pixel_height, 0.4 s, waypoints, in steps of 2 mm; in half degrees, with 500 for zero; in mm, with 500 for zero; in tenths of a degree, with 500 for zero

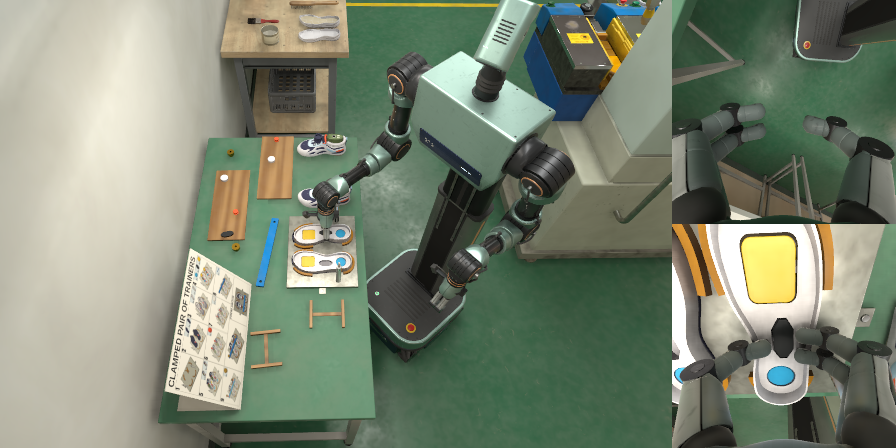R -10 1430 889, 0 100 0, -5 0 100, 23, tips 0 -21 129, 12 19 131, -12 18 130. L 368 1301 561, 0 100 0, 75 0 66, 36, tips 0 28 129, 12 -26 130, -12 -26 130. Base. Camera 2323, 2 84 54, 100 -2 0

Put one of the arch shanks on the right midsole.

R325229454500499500502t500499500i500501500m500501500 L444299511500500500499t500501499i500500500m500500500 B500500500
